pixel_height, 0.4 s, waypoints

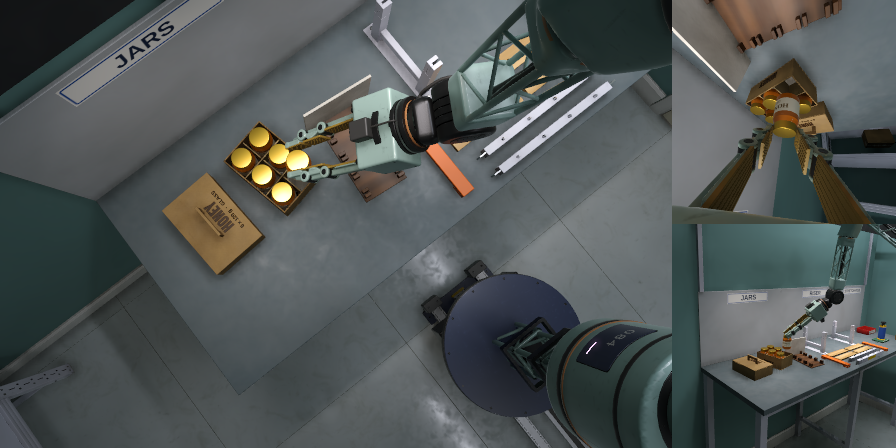R -65 904 219, -75 65 -6, 8 1 -100, 43. Camera 1104, 0 99 10, 100 0 0

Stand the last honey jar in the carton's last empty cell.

R300163155500500500491
